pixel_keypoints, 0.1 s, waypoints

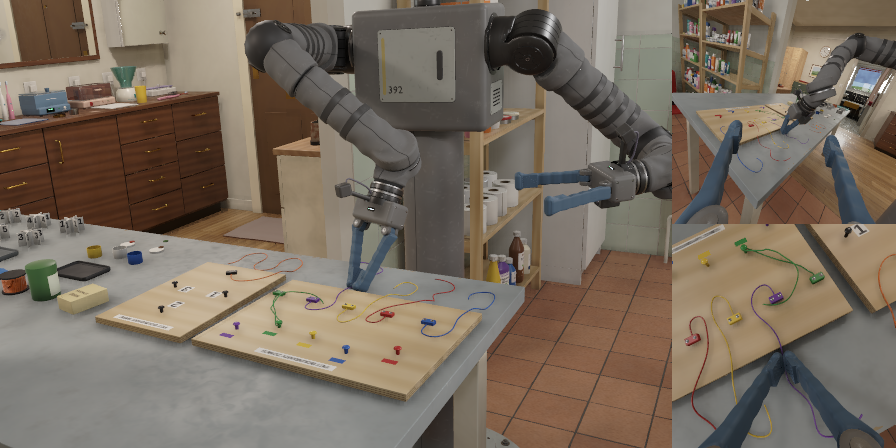R 41 112 1267, -29 96 -2, -65 -18 74, 0. L 354 -56 1215, -99 15 -7, -12 -36 93, 124. Camera 487, -6 -96 -29

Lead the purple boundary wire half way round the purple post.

R534494493524590500517586500 L761437500
